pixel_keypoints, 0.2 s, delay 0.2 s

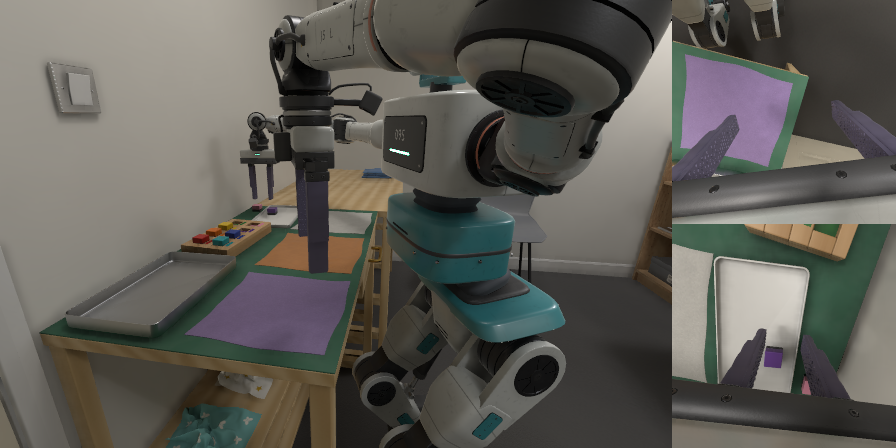R -267 -103 1193, 0 95 30, -99 -4 14, 48. L -36 29 481, 1 95 31, 20 30 -93, 128. Base. Camera 357, -1 -95 -31

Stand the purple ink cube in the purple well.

R433414551443462550427461549 B500500500
